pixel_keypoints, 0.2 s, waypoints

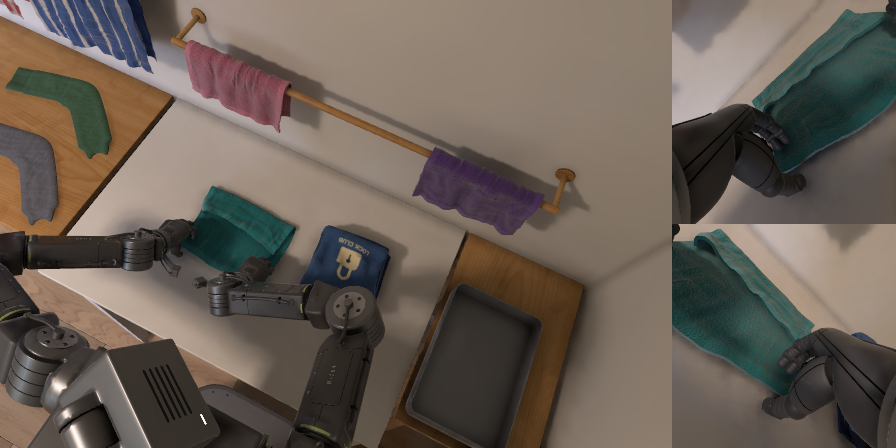R -204 130 1232, -5 38 92, 44 -82 36, 39, tips 12 14 105, 18 65 106, 3 66 106, -11 66 102, -23 67 92. L -372 51 1253, -5 38 92, -44 82 -36, 39, tips 12 -13 104, 17 -65 105, 4 -65 105, -11 -66 102, -23 -67 92. Base. Camera 1999, 8 -42 -90

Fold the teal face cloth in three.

R410555502411591503421564500t500500500i500500500m500500500r500500500l500501500 L339503502343546500358513502t500500500i500499500m500500500r500500500l500501500 B500500500
